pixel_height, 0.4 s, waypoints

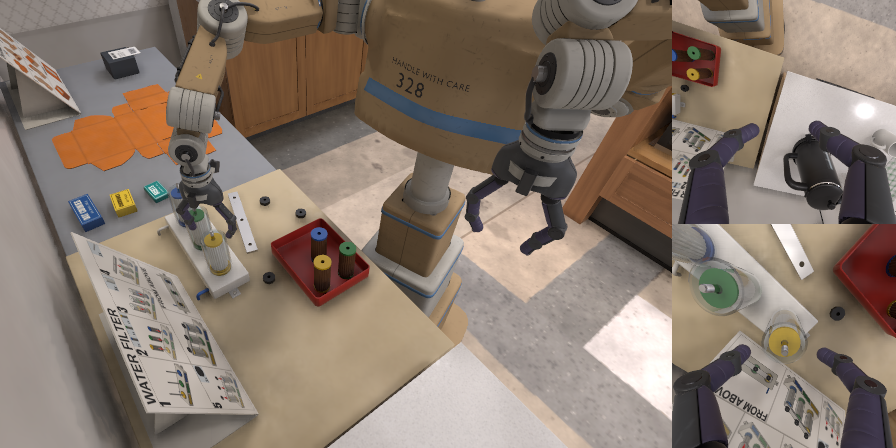R -260 710 653, 0 100 -1, 97 0 -24, 72, tips 0 -45 146, 0 44 146. L 249 425 394, 0 100 0, 83 0 -56, 54, tips 0 35 146, 0 -35 147. Base. Camera 888, 3 72 69, 100 -4 0

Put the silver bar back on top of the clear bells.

R209225188501500500501t500499500i500501500 L502234463500500500501t500500500i500500500 B500500500
